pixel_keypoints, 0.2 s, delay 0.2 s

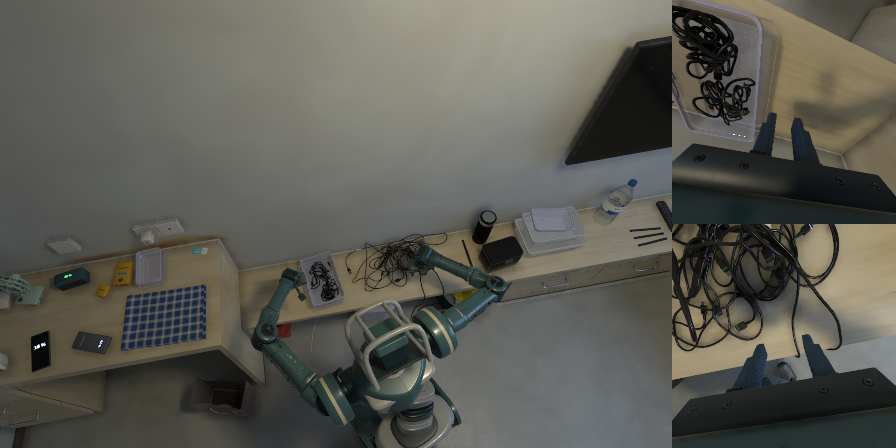R 377 221 2033, 6 45 89, 98 -17 2, 50. L -184 274 2007, 0 29 96, -95 29 -8, 22. Base. Camera 1998, -7 -50 -86

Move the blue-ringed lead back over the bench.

R596563487586580487601576487 L456583500 B500500500
